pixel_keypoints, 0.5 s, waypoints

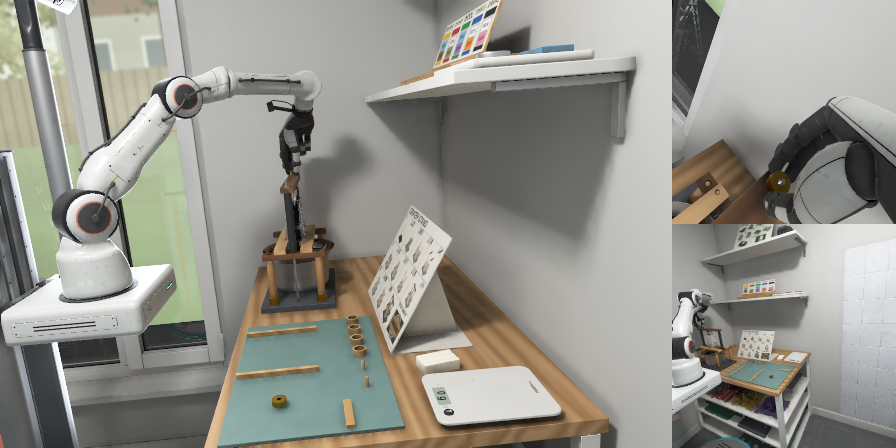R -141 -184 1680, 8 97 22, -39 -17 91, 21, tips 21 45 177, 34 87 178, 9 87 178, -14 57 93, -31 55 84. Base. Camera 554, -8 -97 -21

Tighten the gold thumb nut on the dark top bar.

R453362500458417505456415495t503528491i498483495m499488494r500500492l501502493 B500500500
